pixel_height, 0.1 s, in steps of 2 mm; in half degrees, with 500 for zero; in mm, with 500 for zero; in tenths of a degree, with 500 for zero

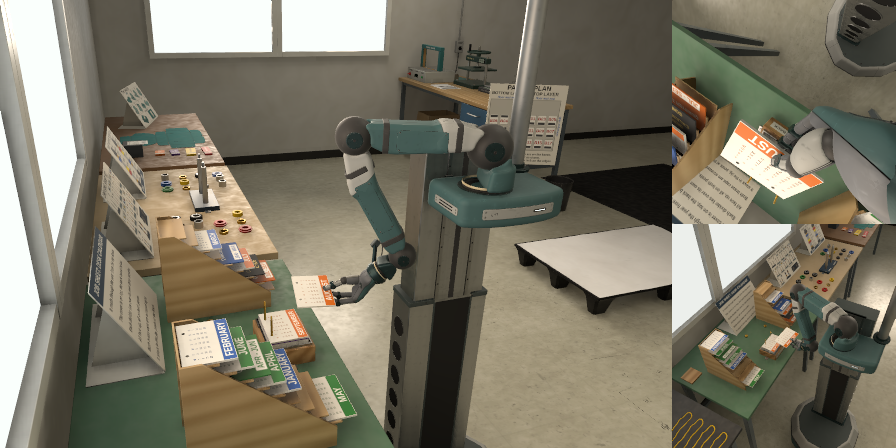R -5 781 1389, -100 5 -6, 4 99 11, 0, tips 15 40 124, 21 54 125, 5 54 125. Base. Camera 1750, 1 38 92, 100 -2 0

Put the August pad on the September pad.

R327290485500500500500t503519492i499490495m500495498
